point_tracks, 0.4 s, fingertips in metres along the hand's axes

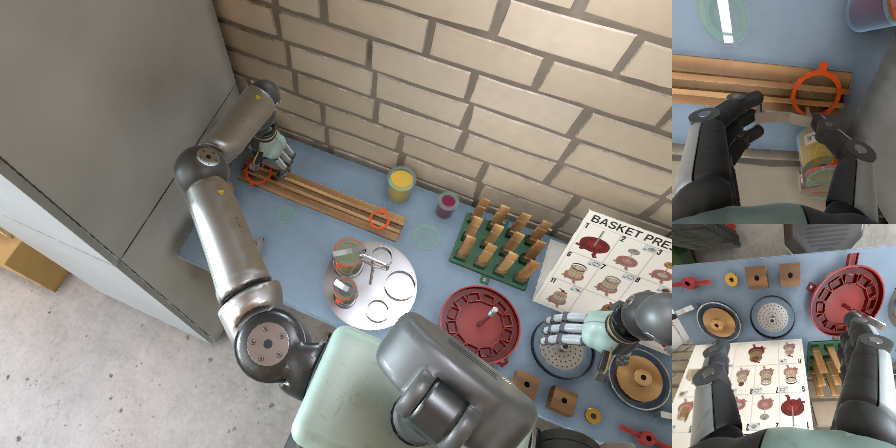R 497 243 1006, 1 42 91, -91 -36 18, 126, tips 0 -75 145, 23 74 147, 0 74 147, -23 74 147. L -177 -168 1403, 1 41 91, -92 -35 17, 59, tips 0 39 145, 23 -31 146, 0 -39 147, -23 -32 146. Base. Camera 1291, -1 -41 -91
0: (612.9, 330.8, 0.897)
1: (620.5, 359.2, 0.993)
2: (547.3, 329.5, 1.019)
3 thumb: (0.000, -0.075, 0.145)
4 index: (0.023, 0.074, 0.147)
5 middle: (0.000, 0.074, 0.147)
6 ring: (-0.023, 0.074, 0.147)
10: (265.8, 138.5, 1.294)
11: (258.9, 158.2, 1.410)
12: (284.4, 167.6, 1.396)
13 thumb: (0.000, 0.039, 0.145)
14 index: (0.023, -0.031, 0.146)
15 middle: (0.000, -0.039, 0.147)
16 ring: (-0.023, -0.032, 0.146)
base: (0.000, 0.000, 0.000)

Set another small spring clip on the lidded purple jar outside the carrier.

0: (613.2, 330.8, 0.898)
1: (620.7, 359.1, 0.994)
2: (547.6, 329.4, 1.020)
10: (240.9, 144.7, 1.261)
11: (240.5, 163.0, 1.379)
12: (257.4, 175.7, 1.361)
13 thumb: (0.000, 0.029, 0.144)
14 index: (0.023, -0.030, 0.146)
15 middle: (0.000, -0.029, 0.146)
16 ring: (-0.023, -0.029, 0.146)
